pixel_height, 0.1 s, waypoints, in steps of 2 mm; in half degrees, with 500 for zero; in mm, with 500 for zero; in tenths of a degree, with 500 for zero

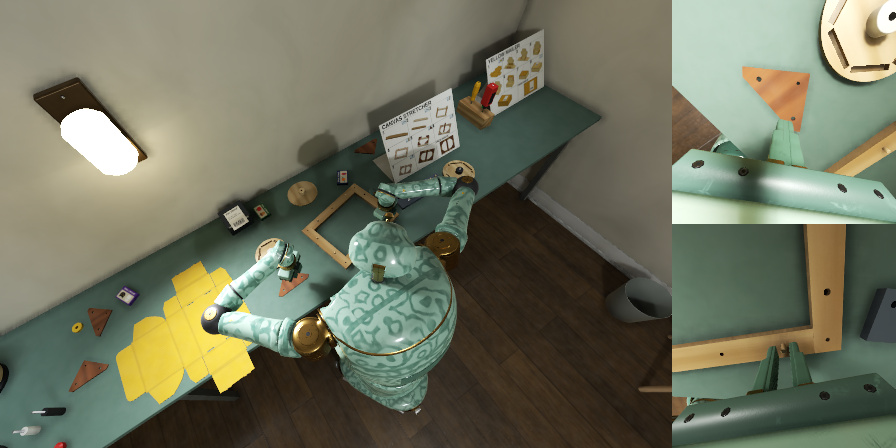R 111 1174 702, 0 100 0, 64 0 77, 16. L -272 1144 446, 0 100 -1, 26 1 97, 0. Base. Camera 1999, -8 86 51, 100 9 0

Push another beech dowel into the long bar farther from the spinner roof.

R383219415500498500500 L294274428500499500500 B500500500
